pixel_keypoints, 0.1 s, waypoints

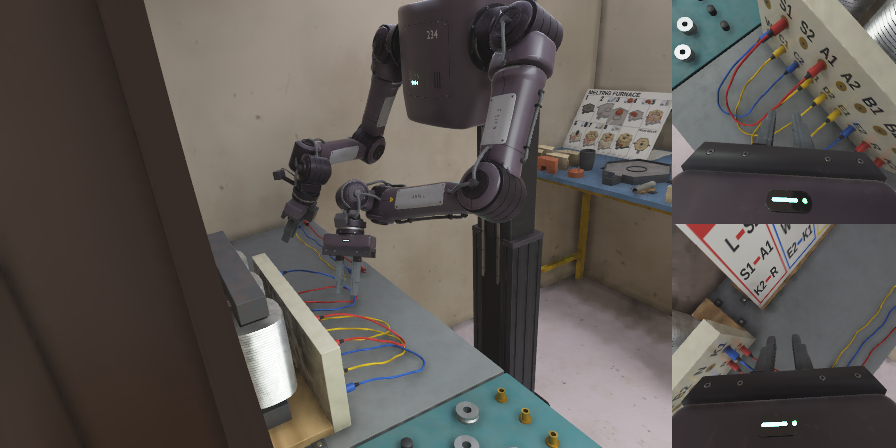R -127 30 1216, -36 78 52, 35 -40 85, 22. L 24 144 992, -6 99 -10, -93 -3 35, 22. Base. Camera 1485, -12 -92 -38

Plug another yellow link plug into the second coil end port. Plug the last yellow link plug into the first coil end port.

R467461497 L514516497 B496473477
